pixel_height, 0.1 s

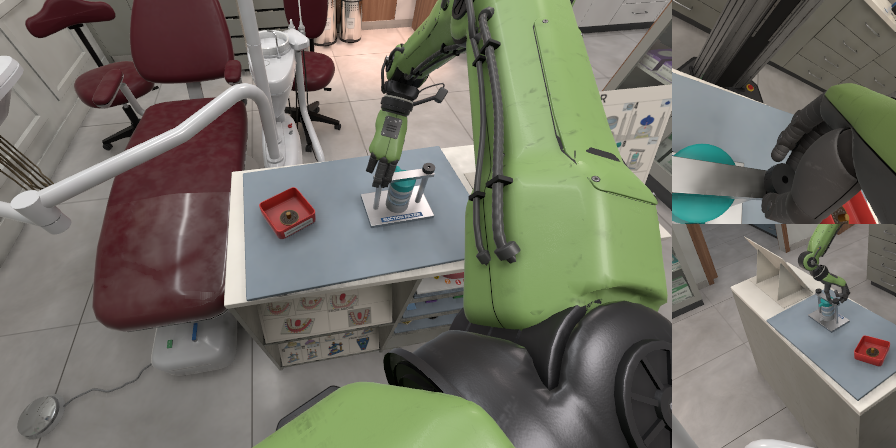R 105 481 487, -12 99 6, -25 2 -97, 29, tips 15 24 124, 24 68 125, 6 68 125, -10 40 66. Base. Camera 630, 0 81 59, 100 0 0

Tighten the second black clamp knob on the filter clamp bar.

R381174148500501500498t500498500i500498500m500497500r500500500 B500500500
